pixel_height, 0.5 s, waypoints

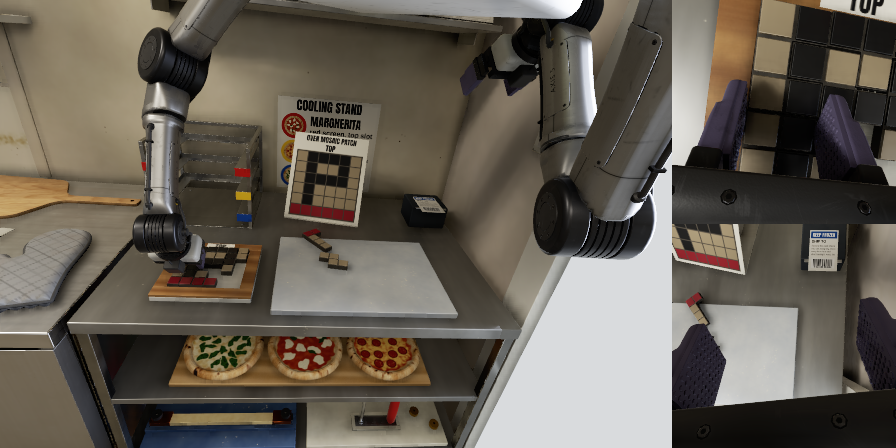R 314 45 731, -16 67 72, 97 -5 26, 94. L -301 475 654, -4 77 63, 100 0 7, 49. Base. Camera 516, 4 47 88, 100 -9 0

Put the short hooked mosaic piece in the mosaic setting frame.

R488083471 L187257043500500500515 B500500500
